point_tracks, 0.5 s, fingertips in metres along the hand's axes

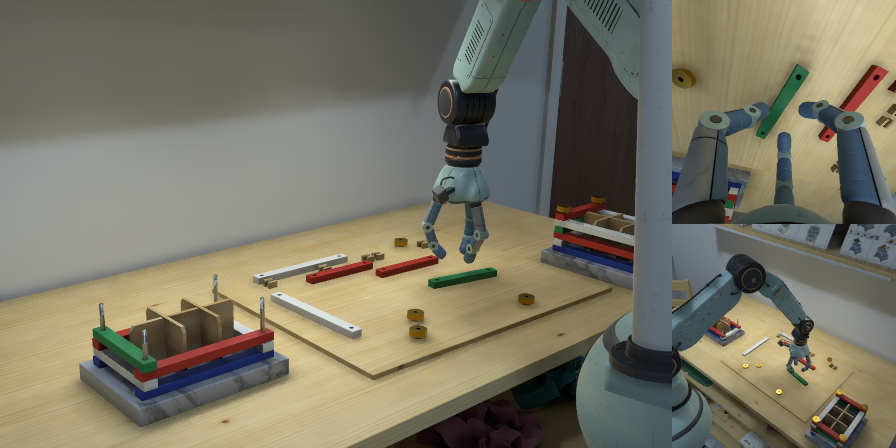R 207 45 1455, -1 96 27, -50 -24 83, 40, tips 0 -28 147, 24 14 147, -24 14 147. Base. Camera 514, 1 -96 -28
0: (461.1, 180.0, 1.423)
1: (468.5, 254.1, 1.431)
2: (446.7, 244.7, 1.480)
3 thumb: (0.000, -0.028, 0.147)
4 index: (0.024, 0.014, 0.147)
5 middle: (-0.024, 0.014, 0.147)
base: (0.000, 0.000, 0.000)

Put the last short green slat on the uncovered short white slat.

0: (464.6, 190.4, 1.435)
1: (472.5, 263.7, 1.444)
2: (450.0, 254.0, 1.493)
4 index: (0.024, 0.014, 0.146)
